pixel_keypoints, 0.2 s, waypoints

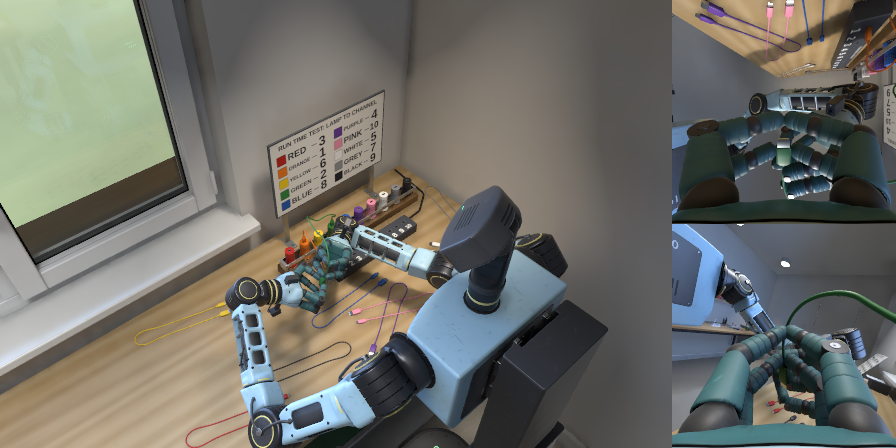R -19 108 1365, -20 40 -90, -92 -40 2, 0, tips 18 -3 132, 19 8 132, -19 8 132, -19 -9 132. L -29 157 1402, 84 -3 55, -41 -69 59, 0, tips 19 7 109, 19 -8 109, -19 -15 109, -19 15 109. Base. Camera 1294, -2 -71 -70

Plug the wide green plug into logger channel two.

R501532500t500510495i500483492m500485493r500515493 L445598500486587500489596500t500498498i500504497m500505497r500494497 B500500500
